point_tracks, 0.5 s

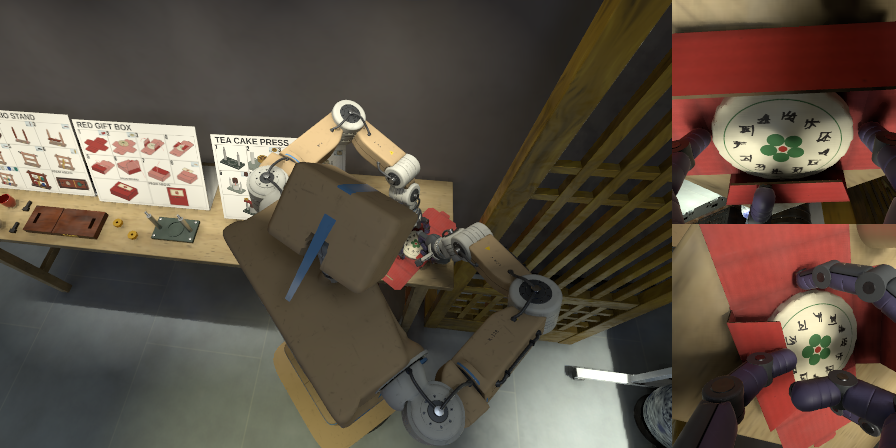R 274 88 1197, -15 15 98, -48 -87 6, 0, tips 0 1 146, 0 12 108. L 255 61 1242, 27 64 72, 70 -64 31, 109, tips 0 63 146, 0 -63 147. Base. Camera 1148, -5 -48 -88
0: (438.7, 247.8, 1.080)
1: (424.4, 253.9, 1.196)
2: (421.2, 248.3, 1.198)
3: (0.000, 0.001, 0.146)
4: (0.000, 0.012, 0.108)
10: (408.9, 217.6, 1.156)
11: (426.2, 229.0, 1.262)
12: (400.9, 255.2, 1.222)
13: (0.000, 0.063, 0.146)
14: (0.000, -0.063, 0.147)
base: (0.000, 0.000, 0.000)

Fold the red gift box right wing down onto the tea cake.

0: (439.3, 250.1, 1.085)
1: (425.1, 256.0, 1.202)
2: (421.9, 250.3, 1.203)
3: (0.000, 0.000, 0.146)
4: (0.000, 0.012, 0.109)
10: (408.3, 218.9, 1.161)
11: (424.1, 231.4, 1.265)
12: (401.8, 254.6, 1.230)
13: (0.000, 0.060, 0.147)
14: (0.000, -0.059, 0.148)
